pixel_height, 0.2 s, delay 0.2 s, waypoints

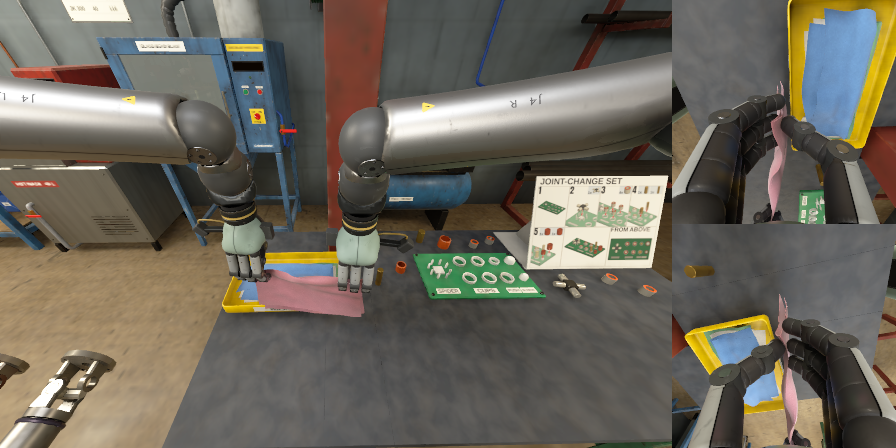R 40 383 305, 0 100 0, -10 0 -99, 0, tips 0 -8 144, 23 8 147, 0 10 146, -23 8 147. L -171 382 330, 1 100 0, 10 0 100, 0, tips 0 6 142, 23 -8 146, 0 -11 147, -23 -8 146. Base. Head 6 37. Camera 560, 0 61 79, 100 0 0

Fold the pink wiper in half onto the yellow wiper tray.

R354279176500500500500t500506497i500499500m500493497r500500500 L258269178500500500500t500496498i500500500m500508497r500500500 B491518557 E499502
